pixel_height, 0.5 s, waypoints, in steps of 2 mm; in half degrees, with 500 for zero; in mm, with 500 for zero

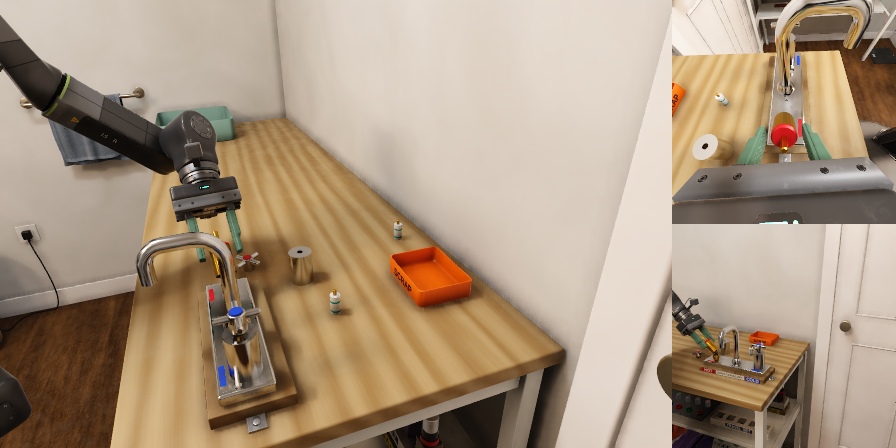R -211 341 621, 29 71 -64, -91 0 -41, 50. Camera 1262, -2 44 90, 100 5 0

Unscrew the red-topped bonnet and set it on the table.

R219248461500500500450
